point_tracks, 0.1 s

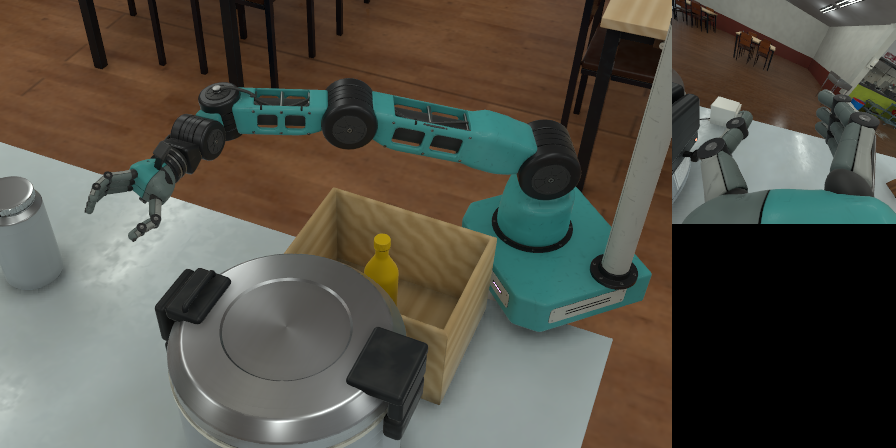R -351 -11 1349, -49 62 -61, -79 -61 1, 68, tips 0 -42 122, 19 41 123, 0 41 123, -19 41 123. Camera 1302, -1 -73 -69
0: (160.0, 171.7, 1.422)
1: (135.6, 233.1, 1.348)
2: (91.7, 199.2, 1.349)
3: (0.000, -0.042, 0.122)
4: (0.019, 0.041, 0.123)
5: (0.000, 0.041, 0.123)
6: (-0.019, 0.041, 0.123)

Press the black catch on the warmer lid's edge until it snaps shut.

0: (159.5, 168.0, 1.422)
1: (135.3, 229.4, 1.348)
2: (90.6, 194.8, 1.349)
3: (0.000, -0.043, 0.122)
4: (0.019, 0.042, 0.123)
5: (0.000, 0.042, 0.123)
6: (-0.019, 0.042, 0.123)
